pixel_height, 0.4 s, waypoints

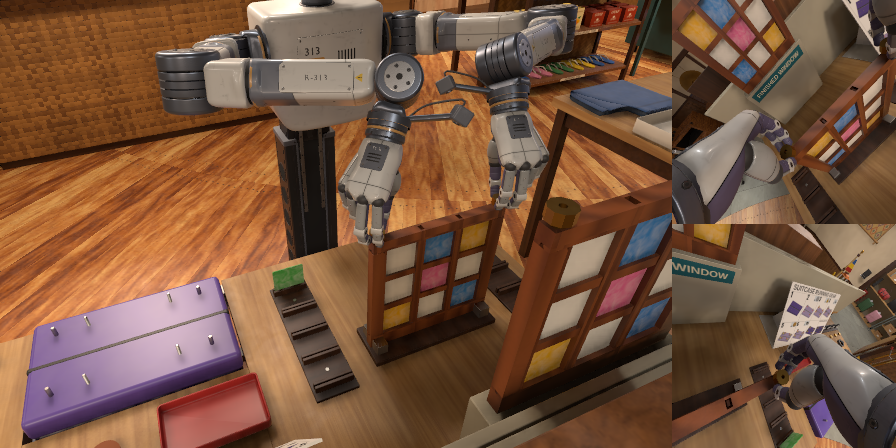R 53 443 567, 1 100 0, -45 1 -89, 21, tips 12 28 124, 25 64 125, 5 63 125, -10 42 56, -22 42 51. L 265 444 657, 0 100 0, -14 0 99, 15, tips 16 -32 124, 24 -64 125, 6 -61 125, -10 -41 57, -22 -41 51. Base. Camera 719, -2 60 80, 100 3 0

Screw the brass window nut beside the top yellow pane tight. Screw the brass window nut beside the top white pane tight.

R376231276500424501509t502496500i499504500m501505500r500498508l500498506 L499196276500500500485t499475490i498513496m500511495r500500500l501501500 B500500500
